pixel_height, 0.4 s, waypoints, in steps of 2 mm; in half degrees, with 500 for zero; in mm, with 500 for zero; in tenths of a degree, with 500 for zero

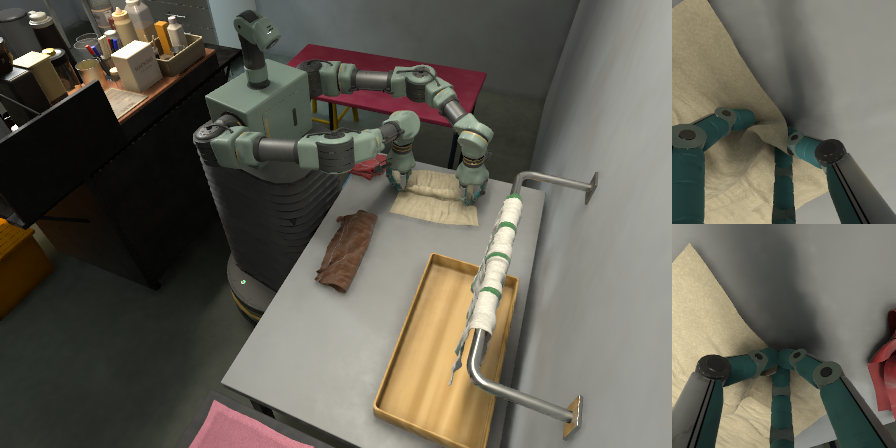R 165 973 1073, 0 100 0, -11 0 99, 1, tips 0 -14 145, 4 -2 147, -6 0 147. L 381 972 995, 11 99 -2, 96 -11 -25, 22, tips 0 4 148, 36 -18 146, -10 -6 147. Base. Camera 1769, -3 73 68, 100 4 0

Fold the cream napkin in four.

R398185397500500500499t500502499i488498494m510498495 L468200396500500500479t500491495i491503499m509505495 B500500500
